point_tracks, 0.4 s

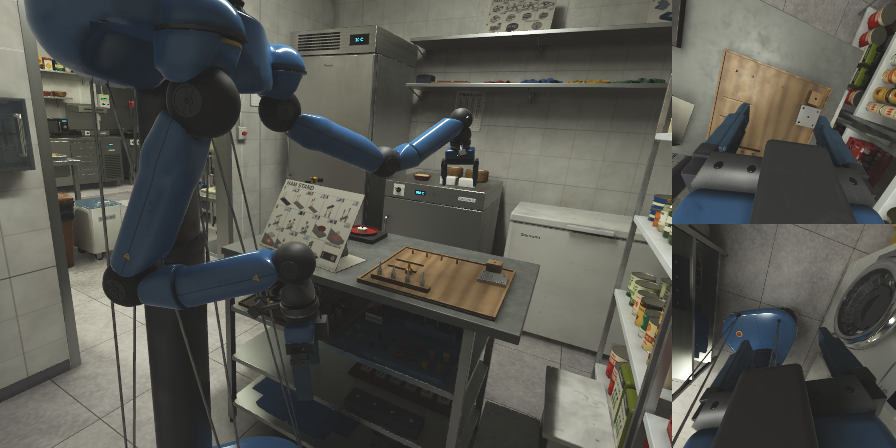R -51 283 723, 10 97 24, -7 25 -97, 94. L 446 -152 1385, 12 88 45, 92 7 -38, 94. Base. Camera 1383, 5 -96 -26
0: (300.3, 315.5, 0.694)
1: (311.7, 355.7, 0.778)
2: (303.5, 393.9, 0.668)
10: (459.2, 148.5, 1.331)
11: (475.2, 181.2, 1.364)
12: (442.2, 180.5, 1.407)
base: (0.000, 0.000, 0.000)

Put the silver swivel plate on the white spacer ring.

0: (300.2, 315.2, 0.695)
1: (311.6, 355.3, 0.779)
2: (303.3, 393.4, 0.669)
10: (459.0, 148.6, 1.332)
11: (475.0, 181.2, 1.365)
12: (442.1, 180.5, 1.408)
base: (0.066, -0.023, 0.028)
